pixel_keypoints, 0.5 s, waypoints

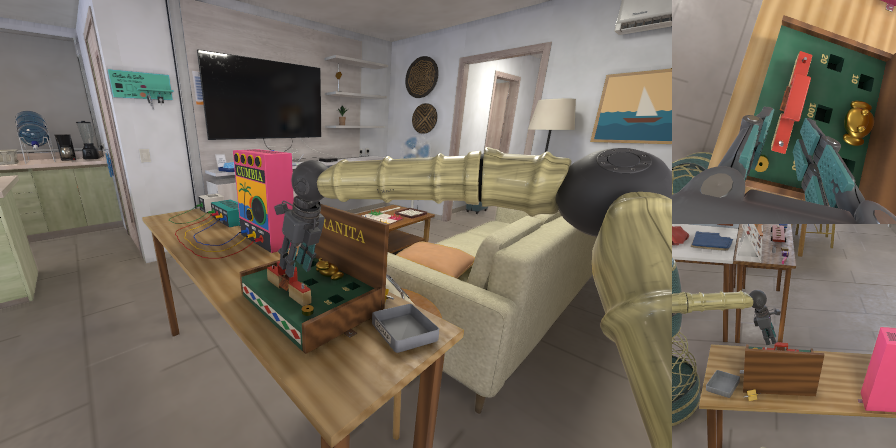R -102 98 767, -22 82 53, 76 -19 62, 38. Base. Camera 432, 0 -95 -30

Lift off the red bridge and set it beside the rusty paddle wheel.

R469513519437541552459532555 B500500500
